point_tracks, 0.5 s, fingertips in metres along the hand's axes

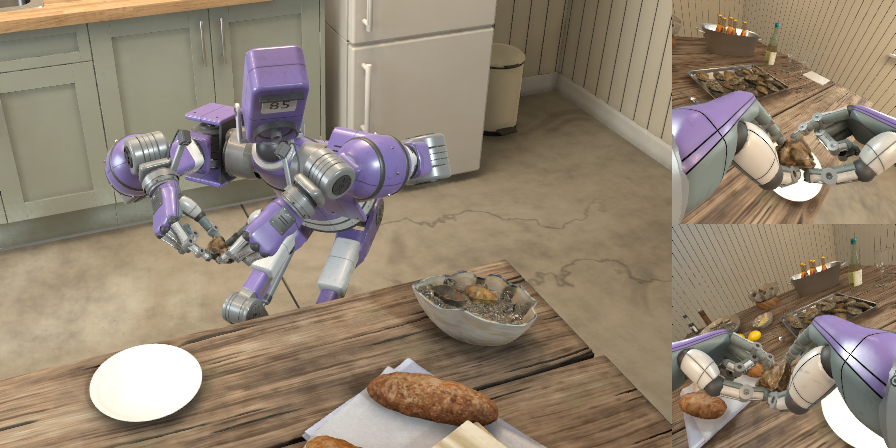R -216 37 1490, 75 65 12, -27 47 -84, 24, tips 15 22 124, 15 77 125, 6 44 67, -10 41 59. L -189 47 1482, -74 46 50, 22 -53 82, 18, tips 16 -23 124, 15 -67 126, 7 -45 63, -11 -43 56. Camera 1099, 0 -84 -54
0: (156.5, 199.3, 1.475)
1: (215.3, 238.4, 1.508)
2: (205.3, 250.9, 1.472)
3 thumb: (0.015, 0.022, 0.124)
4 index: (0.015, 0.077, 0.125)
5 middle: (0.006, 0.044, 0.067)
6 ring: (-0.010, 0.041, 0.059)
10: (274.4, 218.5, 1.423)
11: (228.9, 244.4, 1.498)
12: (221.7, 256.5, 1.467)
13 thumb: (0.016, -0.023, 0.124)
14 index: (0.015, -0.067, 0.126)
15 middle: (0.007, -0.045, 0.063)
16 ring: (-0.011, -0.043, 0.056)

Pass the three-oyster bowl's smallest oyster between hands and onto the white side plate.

0: (156.4, 199.1, 1.475)
1: (213.6, 240.2, 1.502)
2: (207.0, 248.5, 1.478)
3 thumb: (0.016, 0.035, 0.121)
4 index: (0.017, 0.062, 0.123)
5 middle: (0.006, 0.044, 0.064)
6 ring: (-0.010, 0.042, 0.057)
10: (274.5, 218.6, 1.423)
11: (229.4, 243.7, 1.500)
12: (221.4, 257.3, 1.465)
13 thumb: (0.016, -0.019, 0.124)
14 index: (0.015, -0.070, 0.126)
